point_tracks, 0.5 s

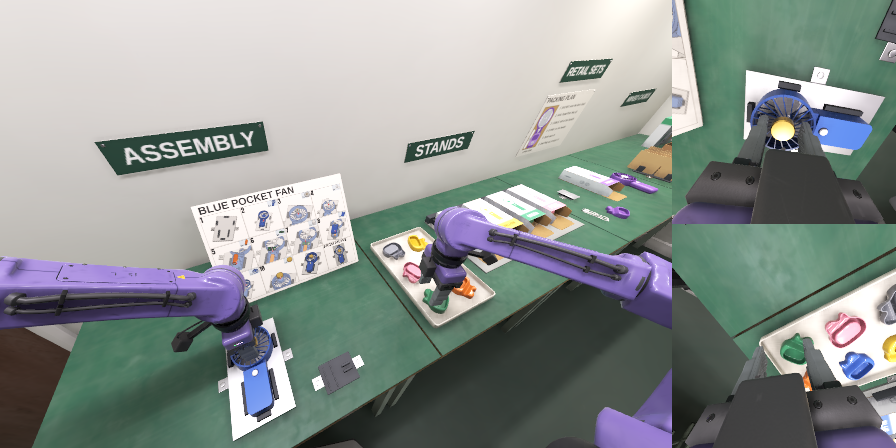R 240 167 568, 0 77 64, -12 -64 76, 53. L -200 275 517, 0 76 65, 42 59 -69, 44. Base. Camera 596, 0 -76 -64
0: (444.6, 257.4, 0.491)
1: (436.2, 302.0, 0.541)
2: (423.5, 277.1, 0.596)
10: (232.9, 316.5, 0.439)
11: (250.5, 355.9, 0.495)
12: (246.3, 329.3, 0.539)
base: (0.000, 0.000, 0.000)

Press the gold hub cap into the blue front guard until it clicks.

0: (444.5, 257.4, 0.491)
1: (436.2, 301.9, 0.541)
2: (423.4, 277.1, 0.596)
10: (230.7, 312.4, 0.430)
11: (248.9, 353.1, 0.486)
12: (244.7, 326.2, 0.530)
